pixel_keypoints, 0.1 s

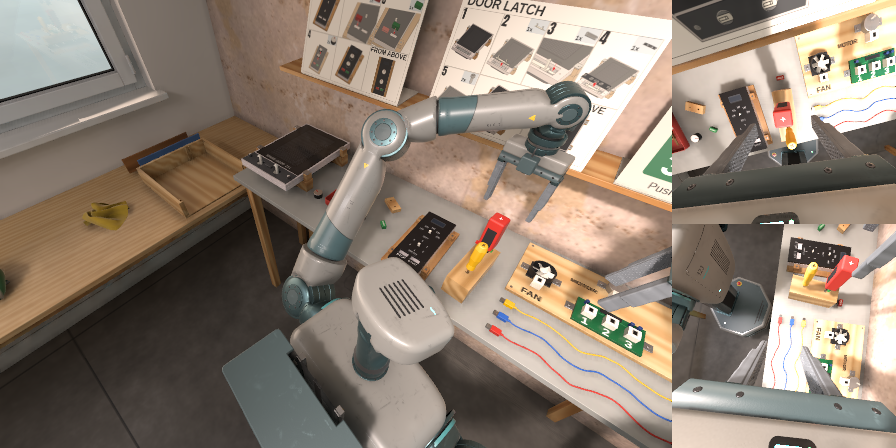R 521 126 579, -22 52 83, 65 -55 52, 62. L 436 -48 774, 1 69 73, 67 53 -51, 100. Base. Camera 1654, 0 -69 -72

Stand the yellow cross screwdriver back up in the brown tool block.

R846559500 L694407492696485493650450494 B500500500
